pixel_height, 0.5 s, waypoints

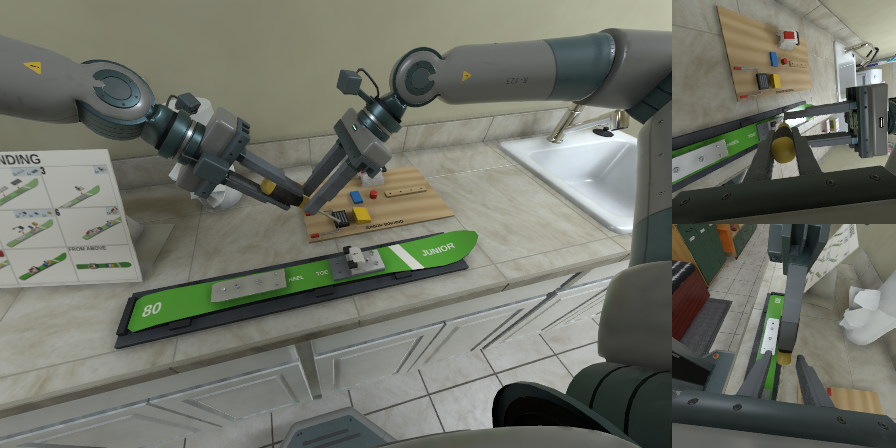R -50 309 364, -64 75 -15, -23 0 97, 44. L -85 296 355, 69 70 18, 68 -71 16, 29. Base. Head -14 46. Camera 525, 0 72 69, 100 0 0

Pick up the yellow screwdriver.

R343172257500500500500 L289195229500500500471 B500500500 E500499
